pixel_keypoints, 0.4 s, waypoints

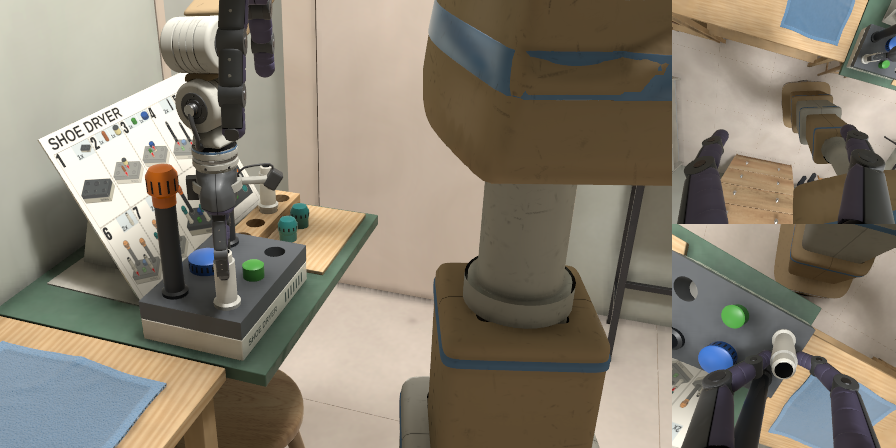R -157 55 1061, 1 89 45, 10 45 -89, 24, tips 0 -21 146, 0 20 147. L -64 -103 565, 1 89 45, 6 -45 89, 126, tips 0 75 146, 0 -74 147. Base. Camera 666, -1 -89 -45

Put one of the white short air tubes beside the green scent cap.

R382440500388542507388573493t500490500i500510500 L404093500
